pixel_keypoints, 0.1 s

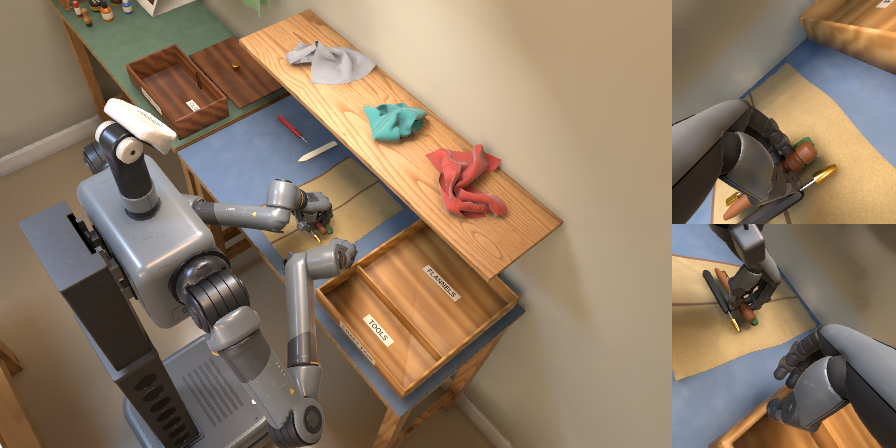R -3 112 1530, -4 57 82, 41 -74 53, 23, tips 17 27 124, 25 67 125, 6 67 125, -14 67 121. L -53 -3 1680, -4 57 82, -81 46 -36, 18, tips 17 -29 124, 25 -64 125, 6 -63 125, -14 -62 121. Base. Camera 2259, 5 -57 -82

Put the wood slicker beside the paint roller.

Rt500500500i500500500m500500500r500500500 L481460500475503499487492501t500501500i500498500m500498500r500498500 B500500500
